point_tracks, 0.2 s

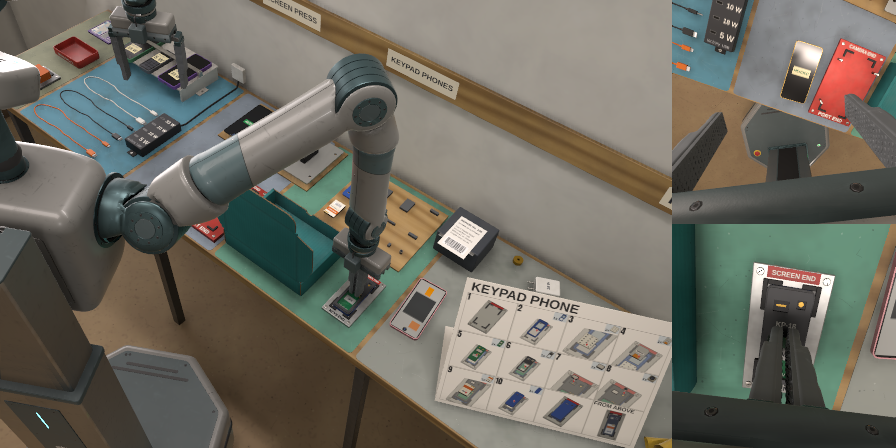R 49 156 1486, -5 64 76, 79 49 -36, 5. L -424 -344 1456, -5 63 77, 99 16 -6, 128. Base. Camera 1279, 5 -63 -77
0: (359.6, 258.0, 1.394)
1: (351.4, 285.3, 1.491)
2: (359.6, 290.8, 1.482)
10: (144.6, 32.1, 1.364)
11: (184.8, 81.0, 1.452)
12: (123.8, 72.1, 1.461)
base: (0.000, 0.000, 0.000)

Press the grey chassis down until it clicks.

0: (362.1, 254.2, 1.389)
1: (353.4, 280.9, 1.487)
2: (362.6, 287.0, 1.477)
10: (146.5, 31.8, 1.365)
11: (186.4, 80.8, 1.453)
12: (125.4, 71.7, 1.462)
base: (0.000, 0.000, 0.002)
